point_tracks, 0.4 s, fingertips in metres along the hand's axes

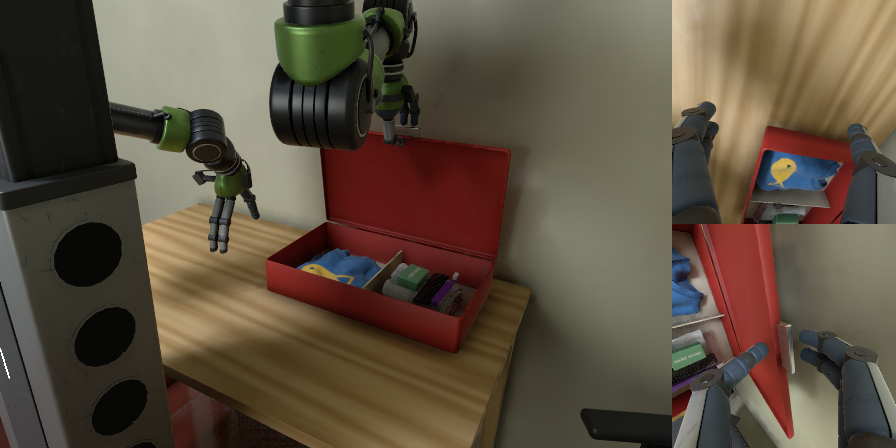R 139 -191 955, 35 42 84, 37 -88 28, 34, tips 0 -26 145, 12 25 146, -12 25 146. L -210 12 1010, 2 90 44, 32 -42 85, 126, tips 0 80 143, 12 -79 143, -12 -80 143. Base. Camera 527, 2 -92 -39
0: (388.1, 90.2, 0.854)
1: (398.8, 140.0, 0.947)
2: (407.6, 117.9, 0.963)
3 thumb: (0.000, -0.026, 0.145)
4 index: (0.012, 0.025, 0.146)
5 middle: (-0.012, 0.025, 0.146)
10: (230.9, 176.1, 0.957)
11: (253.3, 214.7, 1.072)
12: (219.2, 244.3, 0.948)
13 thumb: (0.000, 0.080, 0.143)
14 index: (0.012, -0.079, 0.143)
15 middle: (-0.012, -0.080, 0.143)
base: (0.000, 0.000, 0.000)

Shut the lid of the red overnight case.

0: (387.2, 95.5, 0.856)
1: (396.9, 146.2, 0.947)
2: (406.1, 124.7, 0.964)
4 index: (0.012, 0.024, 0.146)
10: (230.8, 176.1, 0.957)
11: (253.2, 214.8, 1.071)
12: (219.3, 244.3, 0.948)
13 thumb: (0.000, 0.081, 0.142)
14 index: (0.012, -0.080, 0.144)
